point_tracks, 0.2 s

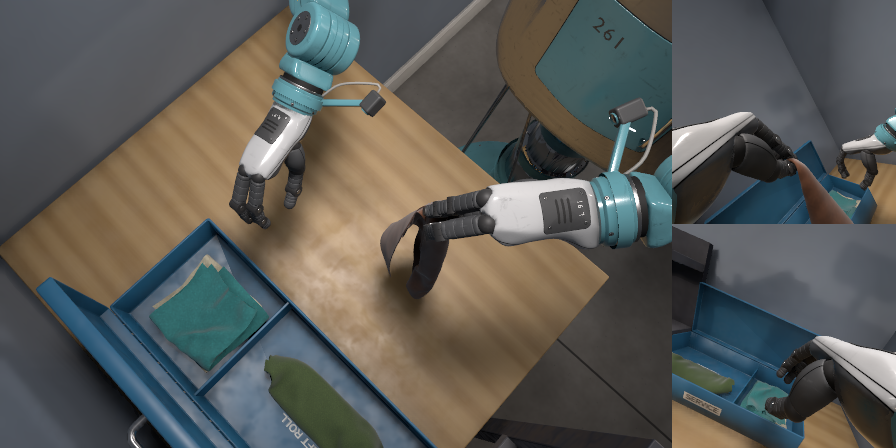R -79 -20 743, 0 72 69, -71 49 -52, 33, tips 15 23 124, 21 70 125, 4 71 125. L 100 -6 546, -63 10 77, 76 -11 64, 0, tips 13 -40 125, 22 -50 126, 4 -50 126. Base. Camera 1773, 1 -29 -96
0: (267.6, 131.9, 0.661)
1: (289.7, 198.6, 0.757)
2: (259.3, 217.5, 0.730)
3: (0.015, 0.023, 0.124)
4: (0.021, 0.070, 0.125)
5: (0.004, 0.071, 0.125)
10: (553.8, 200.5, 0.454)
11: (445.1, 215.6, 0.553)
12: (431.9, 217.7, 0.540)
13: (0.013, -0.040, 0.125)
14: (0.022, -0.050, 0.126)
15: (0.004, -0.050, 0.126)
base: (0.000, 0.000, 0.000)

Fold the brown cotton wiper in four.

0: (267.6, 131.9, 0.661)
1: (289.8, 198.6, 0.757)
2: (259.2, 217.6, 0.730)
10: (553.8, 200.5, 0.454)
11: (445.1, 215.5, 0.553)
12: (431.9, 217.7, 0.540)
13: (0.017, -0.059, 0.118)
14: (0.020, -0.037, 0.120)
15: (0.005, -0.044, 0.122)
